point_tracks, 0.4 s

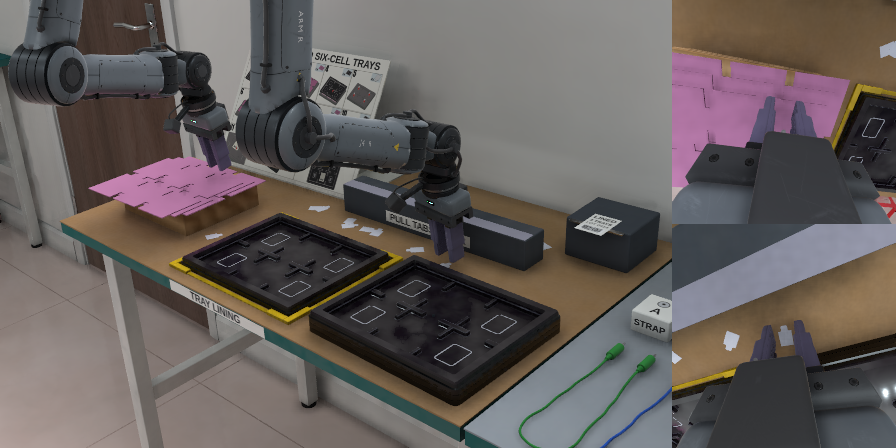R 198 45 1527, 18 85 49, 58 31 -75, 27. L -242 -130 1798, 21 81 54, 71 26 -66, 24. Base. Camera 732, -7 -90 -42
0: (439.9, 189.3, 1.468)
1: (439.2, 244.5, 1.544)
2: (457.2, 253.4, 1.509)
10: (201.0, 109.0, 1.733)
11: (224.5, 162.6, 1.784)
12: (211.3, 158.1, 1.813)
base: (0.000, 0.000, 0.000)

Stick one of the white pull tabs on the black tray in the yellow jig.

0: (439.4, 199.8, 1.476)
1: (438.7, 254.1, 1.553)
2: (456.6, 263.2, 1.518)
10: (200.9, 109.0, 1.733)
11: (224.4, 162.6, 1.784)
12: (211.2, 158.1, 1.813)
